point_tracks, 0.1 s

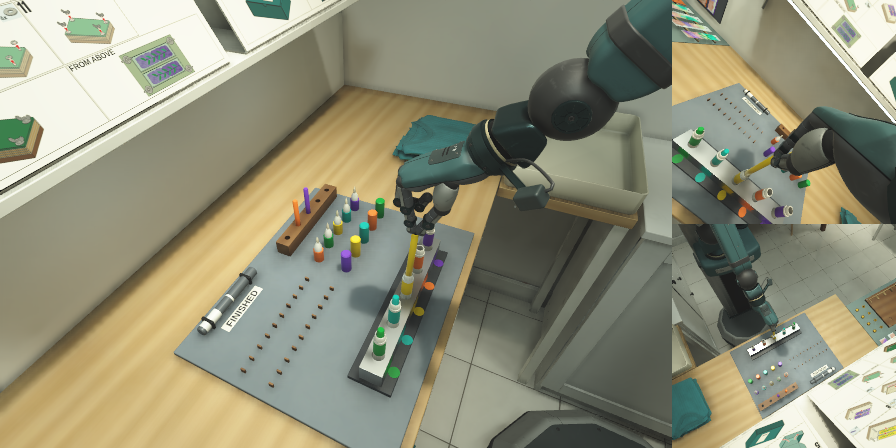R 112 2 541, -3 71 70, -91 -30 27, 0, tips 15 40 125, 17 52 126, 6 44 73. Camera 1383, -4 -73 -68
0: (433.2, 152.7, 0.456)
1: (422.5, 226.9, 0.538)
2: (408.6, 222.5, 0.544)
3: (0.015, 0.040, 0.125)
4: (0.017, 0.052, 0.126)
5: (0.006, 0.044, 0.073)

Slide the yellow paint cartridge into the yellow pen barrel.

0: (432.5, 159.7, 0.463)
1: (422.1, 232.0, 0.545)
2: (408.4, 227.7, 0.550)
3: (0.016, 0.047, 0.122)
4: (0.018, 0.044, 0.123)
5: (0.006, 0.044, 0.070)
